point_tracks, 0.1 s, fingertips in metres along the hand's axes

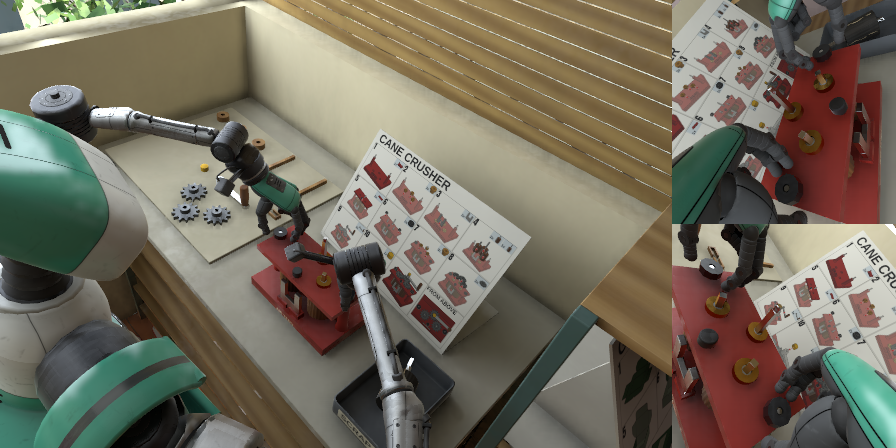R 23 130 902, -9 73 67, 21 -65 73, 44, tips 14 17 124, 23 76 125, 6 75 125, -10 41 61, -22 40 55. L -118 17 1007, -11 73 67, -99 -16 2, 44, tips 15 -18 124, 24 -77 126, 6 -76 126, -10 -41 62, -21 -39 56. Base. Camera 846, 9 -72 -68
0: (354.8, 247.1, 0.821)
1: (344.0, 304.5, 0.879)
2: (350.4, 279.1, 0.926)
3 thumb: (0.014, 0.017, 0.124)
4 index: (0.023, 0.076, 0.125)
5 middle: (0.006, 0.075, 0.125)
6 ring: (-0.010, 0.041, 0.061)
7 little: (-0.022, 0.040, 0.055)
10: (281.0, 186.4, 0.926)
11: (264.5, 228.4, 1.007)
12: (294.1, 233.3, 1.006)
13 thumb: (0.015, -0.018, 0.124)
14 index: (0.024, -0.077, 0.126)
15 middle: (0.006, -0.076, 0.126)
16 ring: (-0.010, -0.041, 0.062)
17 little: (-0.021, -0.039, 0.056)
base: (0.000, 0.000, 0.000)

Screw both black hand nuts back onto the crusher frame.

0: (355.2, 247.4, 0.821)
1: (351.4, 304.9, 0.880)
2: (343.1, 278.3, 0.925)
3 thumb: (0.015, 0.017, 0.124)
5 middle: (0.006, 0.076, 0.125)
6 ring: (-0.010, 0.039, 0.065)
7 little: (-0.021, 0.040, 0.057)
10: (281.0, 186.0, 0.926)
11: (264.6, 232.9, 0.997)
12: (294.2, 228.6, 1.016)
15 middle: (0.006, -0.075, 0.126)
16 ring: (-0.010, -0.041, 0.063)
17 little: (-0.021, -0.039, 0.057)
